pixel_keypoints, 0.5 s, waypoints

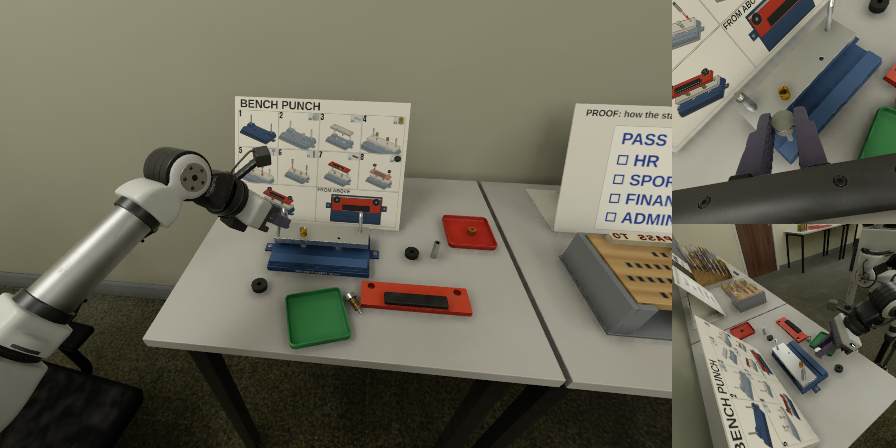R -112 -10 611, 44 26 86, 74 44 -51, 20. Base. Head 5 40. Camera 516, 0 -77 -64

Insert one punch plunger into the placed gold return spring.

R418470568458470547468478558 B500500500 E500500
